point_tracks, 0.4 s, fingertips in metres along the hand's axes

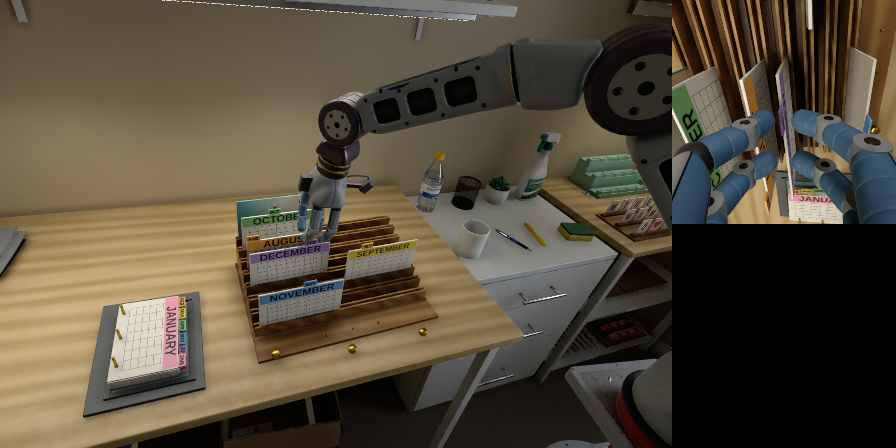R -48 14 779, -27 74 61, 27 67 -69, 12, tips 19 -14 147, 18 14 147, -18 14 146, -18 -14 146. Base. Camera 1458, 10 -81 -58
0: (326.5, 182.4, 0.706)
1: (309.8, 224.5, 0.790)
2: (313.3, 235.1, 0.768)
3 thumb: (0.019, -0.014, 0.147)
4 index: (0.018, 0.014, 0.147)
5 middle: (-0.018, 0.014, 0.146)
6 ring: (-0.018, -0.014, 0.146)
base: (0.000, 0.000, 0.000)

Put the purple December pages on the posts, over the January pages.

0: (328.4, 183.6, 0.711)
1: (312.7, 223.4, 0.800)
2: (317.0, 234.3, 0.779)
4 index: (0.018, 0.013, 0.147)
